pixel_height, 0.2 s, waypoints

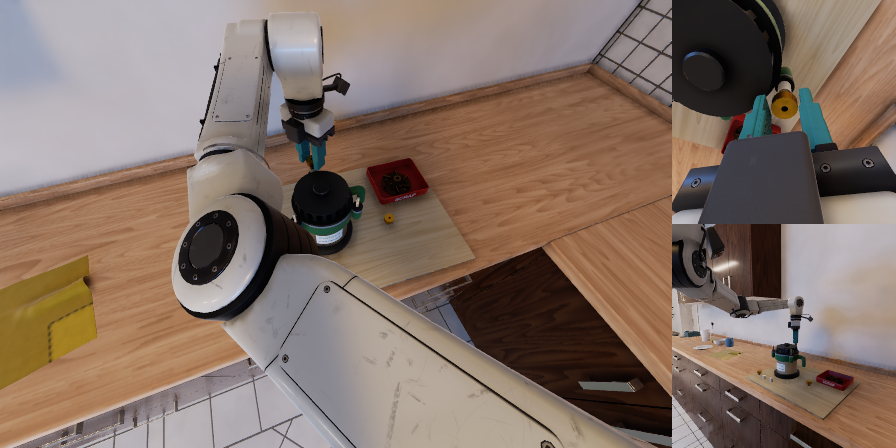R -54 401 414, 0 100 0, -80 0 60, 32. Base. Head -14 59. Camera 601, 0 86 52, 100 0 0

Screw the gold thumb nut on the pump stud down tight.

R311158200500475500500 B500500500 E500500
